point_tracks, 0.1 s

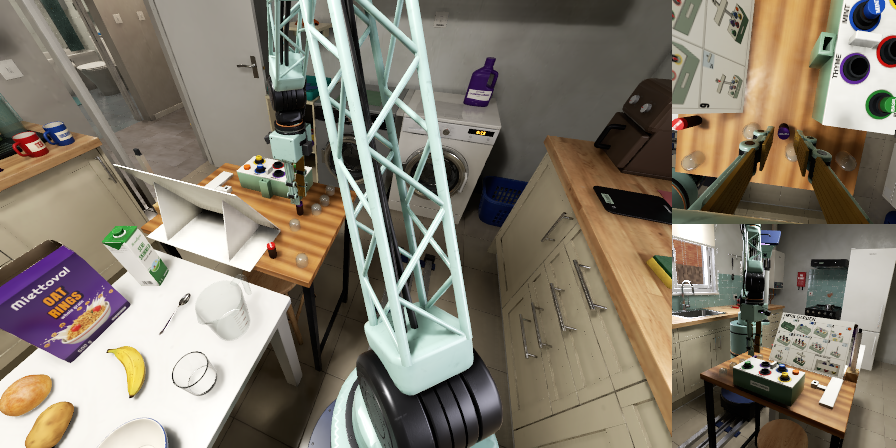R -135 -107 934, 0 73 69, 35 -64 68, 40. Base. Camera 659, 0 -73 -69
0: (293.7, 163.6, 0.852)
1: (293.3, 198.1, 0.913)
2: (300.9, 188.6, 0.955)
base: (0.000, 0.000, 0.000)

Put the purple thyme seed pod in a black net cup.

0: (293.8, 164.2, 0.853)
1: (293.4, 198.6, 0.915)
2: (301.0, 189.1, 0.956)
